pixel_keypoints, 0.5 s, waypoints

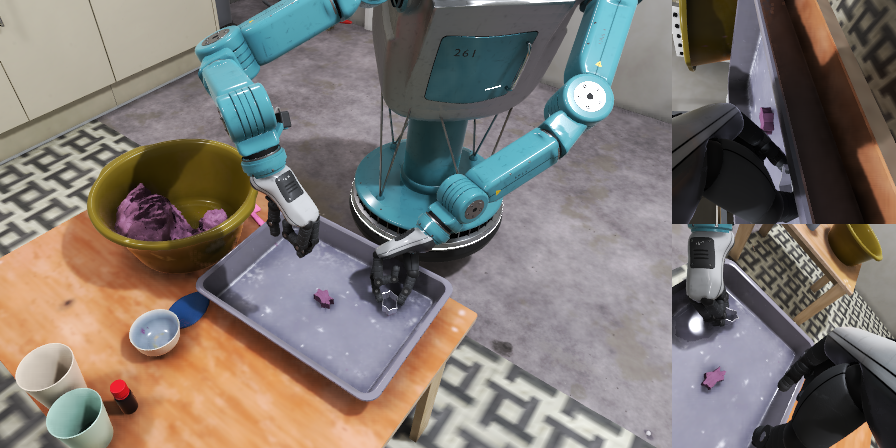R -77 26 816, -21 65 73, 75 59 -30, 26, tips 15 18 124, 15 75 125, 6 44 75. L 101 134 934, -9 99 13, 99 11 -11, 12, tips 15 -28 124, 15 -67 125, 6 -44 65. Camera 769, 0 -72 -70

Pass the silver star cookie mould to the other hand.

R483441453478506471503528462t500500500i499500500m500500499 L565473451563574449552572449t500490497i501510497m500500498
